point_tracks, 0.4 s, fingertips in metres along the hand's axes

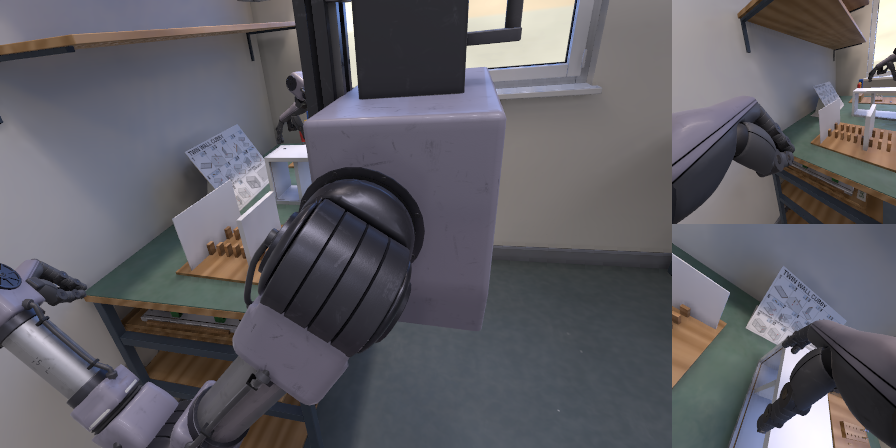R -149 -296 1312, 13 85 51, -89 -14 44, 96, tips 15 -12 123, 26 106 124, 5 107 125, -11 40 66, -27 37 60. L -461 117 658, 30 34 89, 62 64 -45, 0, tips 14 -39 123, 20 -48 125, 5 -50 124, -11 -51 122, -37 -88 109. Base. Camera 1417, -11 -88 -47
0: (286.5, 105.5, 1.250)
1: (307.0, 140.3, 1.286)
2: (279.7, 139.1, 1.338)
3 thumb: (0.015, -0.012, 0.123)
4 index: (0.026, 0.106, 0.124)
5 middle: (0.005, 0.107, 0.125)
6 ring: (-0.011, 0.040, 0.066)
7 little: (-0.027, 0.037, 0.060)
10: (2.3, 273.8, 0.551)
11: (78.2, 292.6, 0.653)
12: (74.8, 284.5, 0.662)
13 thumb: (0.014, -0.039, 0.123)
14 index: (0.020, -0.048, 0.125)
15 middle: (0.005, -0.050, 0.124)
16 ring: (-0.011, -0.051, 0.122)
17 little: (-0.037, -0.088, 0.109)
base: (0.000, 0.000, 0.000)

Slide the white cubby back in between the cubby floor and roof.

0: (286.4, 105.2, 1.251)
1: (306.9, 140.0, 1.287)
2: (279.6, 138.8, 1.338)
10: (2.3, 273.6, 0.551)
11: (78.2, 292.4, 0.653)
12: (74.8, 284.3, 0.662)
13 thumb: (0.015, -0.042, 0.122)
14 index: (0.020, -0.051, 0.125)
15 middle: (0.005, -0.049, 0.125)
16 ring: (-0.012, -0.051, 0.122)
base: (0.001, 0.017, -0.005)
